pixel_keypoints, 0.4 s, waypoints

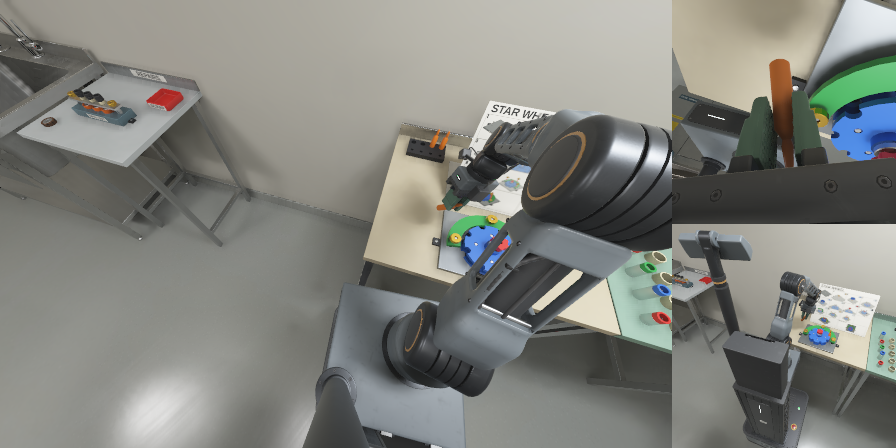R 321 -58 633, -25 60 76, 96 6 27, 17. Base. Head 12 60. Camera 638, 0 -50 -87

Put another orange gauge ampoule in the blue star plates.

R691429499647480481657488461 B500500500
